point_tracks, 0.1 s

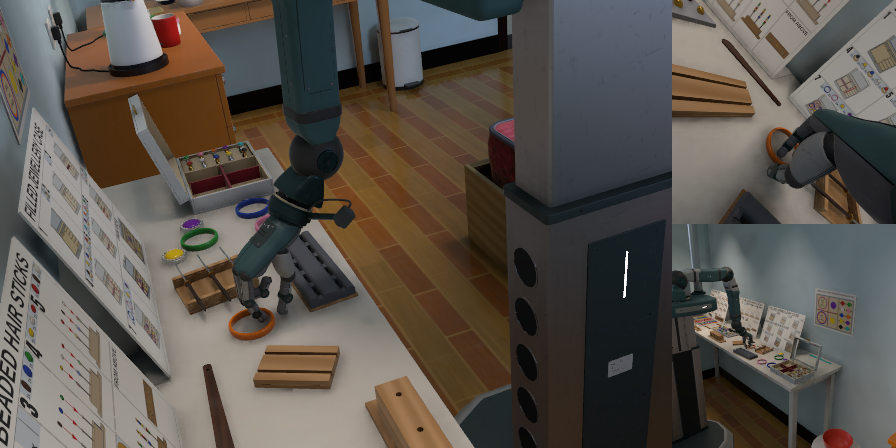R -94 125 1067, 13 88 47, -88 32 -35, 7, tips 16 31 125, 15 62 125, 6 43 74. Base. Camera 615, -14 -87 -47
0: (255.5, 237.4, 1.011)
1: (278.5, 305.8, 1.071)
2: (261.9, 312.3, 1.062)
3: (0.016, 0.031, 0.125)
4: (0.015, 0.062, 0.125)
5: (0.006, 0.043, 0.074)
base: (0.000, 0.000, 0.000)

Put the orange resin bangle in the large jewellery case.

0: (255.8, 237.8, 1.011)
1: (277.4, 306.5, 1.071)
2: (263.4, 312.0, 1.063)
3: (0.015, 0.037, 0.125)
4: (0.015, 0.059, 0.126)
base: (0.000, 0.000, 0.001)
